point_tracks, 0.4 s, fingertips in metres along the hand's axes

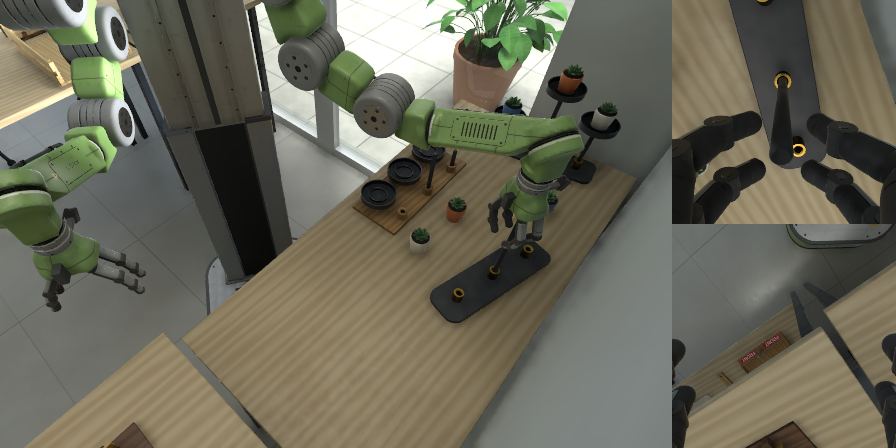R -443 120 795, 2 62 79, 97 -20 13, 126, tips 18 -74 147, 18 74 147, -18 74 147, -18 -74 147. L 365 19 904, 3 62 79, 31 74 -59, 29, tips 18 22 146, 18 -23 147, -18 -21 146, -18 21 146. Base. Camera 930, -2 -62 -79
0: (63.6, 251.1, 0.700)
1: (55.9, 296.0, 0.786)
2: (137.7, 279.2, 0.804)
3 thumb: (0.018, -0.074, 0.147)
4 index: (0.018, 0.074, 0.147)
5 middle: (-0.018, 0.074, 0.147)
6 ring: (-0.018, -0.074, 0.147)
10: (525.8, 193.9, 0.810)
11: (513.9, 240.8, 0.889)
12: (501.1, 223.3, 0.919)
13 thumb: (0.018, 0.022, 0.146)
14 index: (0.018, -0.023, 0.147)
15 middle: (-0.018, -0.021, 0.146)
16 ring: (-0.018, 0.021, 0.146)
base: (0.000, 0.000, 0.000)

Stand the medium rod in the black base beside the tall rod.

0: (63.4, 251.0, 0.701)
1: (55.8, 296.0, 0.786)
2: (137.6, 279.0, 0.804)
10: (533.6, 175.4, 0.774)
11: (520.5, 226.2, 0.853)
12: (506.7, 208.1, 0.883)
13 thumb: (0.018, 0.023, 0.146)
15 middle: (-0.018, -0.022, 0.147)
16 ring: (-0.018, 0.022, 0.147)
